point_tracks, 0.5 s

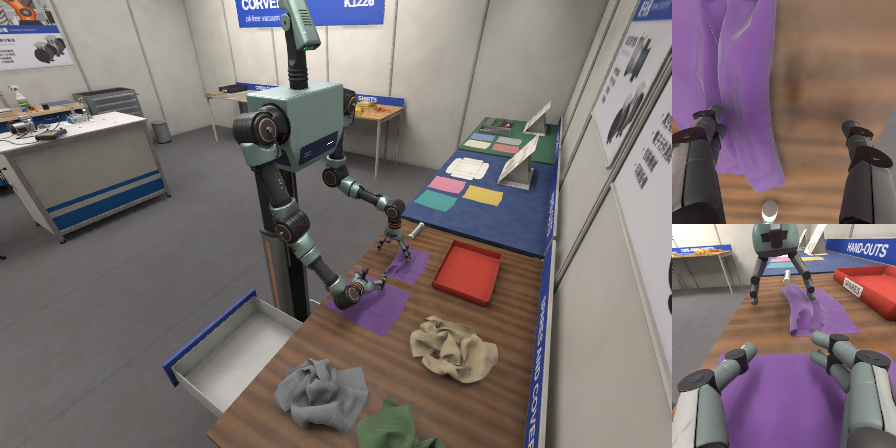R 158 216 1250, 52 -18 84, 84 28 -46, 60, tips 0 -39 146, 12 37 146, -12 37 146. L 269 136 1409, 6 85 52, -84 -24 49, 126, tips 0 75 145, 12 -74 147, -12 -74 147. Base. Camera 1716, -2 -84 -55
0: (360.0, 285.2, 1.150)
1: (364.4, 271.5, 1.268)
2: (381.6, 278.4, 1.232)
3: (0.000, -0.039, 0.146)
4: (0.012, 0.037, 0.146)
5: (-0.012, 0.037, 0.146)
10: (393.3, 230.4, 1.347)
11: (378.2, 247.6, 1.445)
12: (407.2, 256.4, 1.374)
13: (0.000, 0.075, 0.145)
14: (0.012, -0.074, 0.147)
15: (-0.012, -0.074, 0.147)
base: (0.000, 0.000, 0.000)

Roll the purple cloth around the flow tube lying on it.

0: (360.0, 285.3, 1.150)
1: (364.4, 271.5, 1.268)
2: (381.7, 278.5, 1.231)
4: (0.012, 0.038, 0.146)
10: (393.3, 225.6, 1.343)
11: (378.1, 243.2, 1.441)
12: (407.2, 251.7, 1.370)
13: (0.000, 0.075, 0.146)
15: (-0.012, -0.075, 0.146)
